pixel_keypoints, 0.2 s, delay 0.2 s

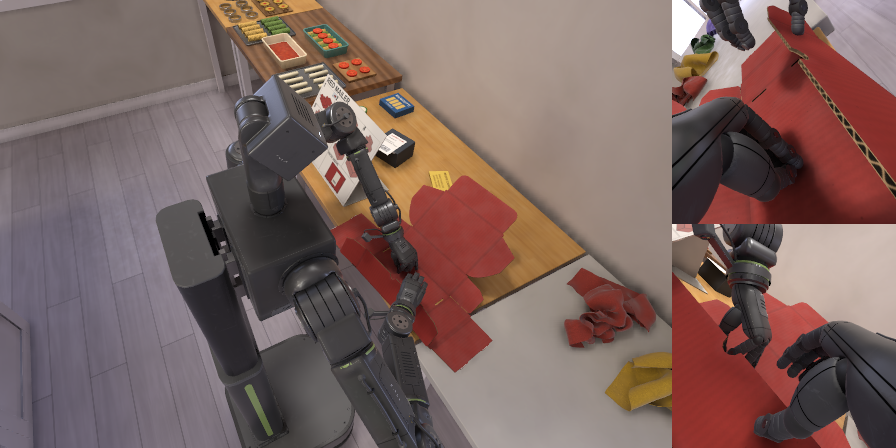R 204 185 1135, 23 14 96, 36 -93 5, 48, tips 11 8 105, 18 69 106, 3 69 106, -10 69 102, -24 71 92. L 200 143 1254, 3 67 74, -66 -54 52, 0, tips 10 -35 101, 19 -39 105, 2 -40 104, -10 -42 102, -23 -74 92. Base. Camera 1884, 1 -64 -77

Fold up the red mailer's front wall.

R547639476553631483559602469t502497500i500494500m501492500r500494500l501493500 L565533505559566505564572505t500499501i500499501m499497502r500500500l500499499 B500500500
